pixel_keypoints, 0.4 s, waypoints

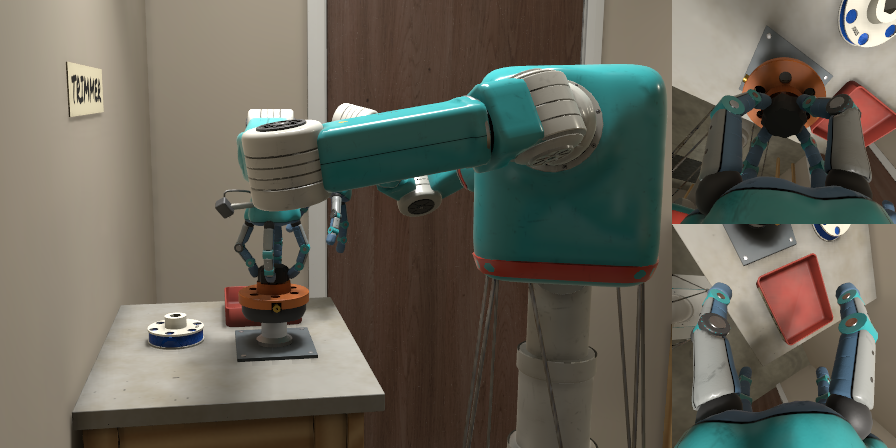R -46 15 1380, -39 92 -9, -52 -14 84, 126, tips 0 -73 123, 72 0 123, 0 72 123, -72 0 123. L -97 72 1191, 0 99 16, -100 -1 7, 41, tips 0 27 122, 27 0 122, 0 -27 123, -27 0 122. Base. Camera 388, 0 -99 -16

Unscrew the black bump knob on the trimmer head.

R499420500i500500500 L435452499426570484448563514t500485493i477500490m500524489r523500489 B500500500
